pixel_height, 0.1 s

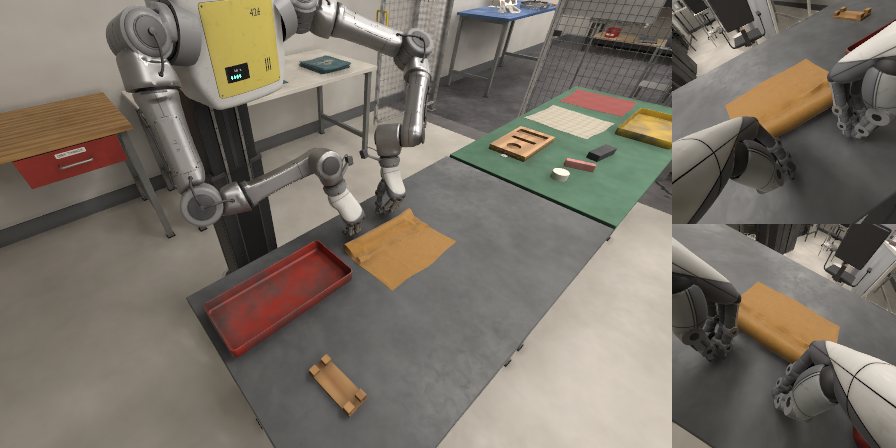R 34 667 770, -6 94 34, 64 30 -71, 0, tips 18 46 133, 25 56 136, 7 53 134, -11 55 131. L 132 665 849, -33 94 14, -55 -31 77, 0, tips 19 -50 133, 26 -58 136, 7 -54 134, -11 -55 131. Base. Camera 686, -1 65 76, 100 2 0

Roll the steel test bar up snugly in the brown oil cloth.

R350224019500500500500t500500500i499498499m500501500r500500500 L379208021t500501500i499502500m499499501r500499500 B500500500
